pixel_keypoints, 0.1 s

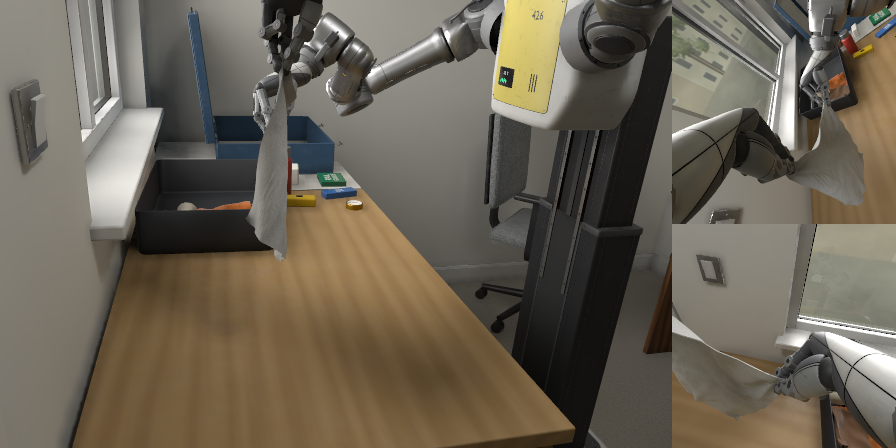R -117 -180 1067, 0 99 -10, -99 -1 -12, 0, tips 18 49 134, 30 57 136, 7 52 135, -11 46 60. L -82 -245 841, -25 95 16, 69 29 -67, 0, tips 17 -44 135, 21 -54 136, 7 -48 134, -11 -46 60. Base. Camera 551, 5 -93 -36

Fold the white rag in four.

R436260495441351503431350502t503527487i491482492m499488493r500499500 L460147497449266500440264498t504469486i500517493m498511493r500500500
